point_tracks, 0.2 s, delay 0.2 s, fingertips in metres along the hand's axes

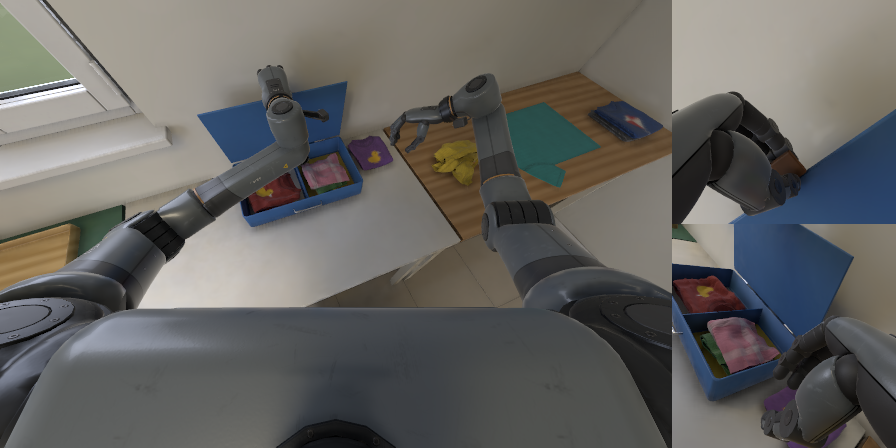R 204 -248 695, -25 56 79, -82 -55 13, 33, tips 17 22 123, 26 71 125, 6 72 125, -15 72 121. L -158 -360 615, -25 -26 93, 24 92 32, 5, tips 17 -35 122, 24 -56 124, 6 -57 124, -14 -58 121. Base. Head 0 63. Camera 715, 0 -45 -89
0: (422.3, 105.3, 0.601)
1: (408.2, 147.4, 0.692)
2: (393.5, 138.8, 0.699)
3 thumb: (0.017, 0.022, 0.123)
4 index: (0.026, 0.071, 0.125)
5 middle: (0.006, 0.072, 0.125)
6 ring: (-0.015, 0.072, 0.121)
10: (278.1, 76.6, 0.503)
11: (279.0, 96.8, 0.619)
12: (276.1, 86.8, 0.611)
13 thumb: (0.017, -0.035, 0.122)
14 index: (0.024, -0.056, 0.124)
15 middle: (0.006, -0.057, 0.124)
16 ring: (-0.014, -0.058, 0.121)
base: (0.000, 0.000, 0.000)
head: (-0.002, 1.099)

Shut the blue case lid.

0: (422.3, 105.4, 0.601)
1: (408.2, 147.5, 0.692)
2: (393.5, 138.9, 0.699)
3 thumb: (0.017, 0.021, 0.124)
4 index: (0.026, 0.072, 0.125)
5 middle: (0.006, 0.072, 0.124)
10: (282.3, 88.1, 0.497)
11: (282.2, 105.3, 0.612)
12: (279.9, 97.3, 0.605)
13 thumb: (0.018, -0.044, 0.120)
14 index: (0.024, -0.053, 0.122)
15 middle: (0.006, -0.053, 0.123)
16 ring: (-0.014, -0.057, 0.120)
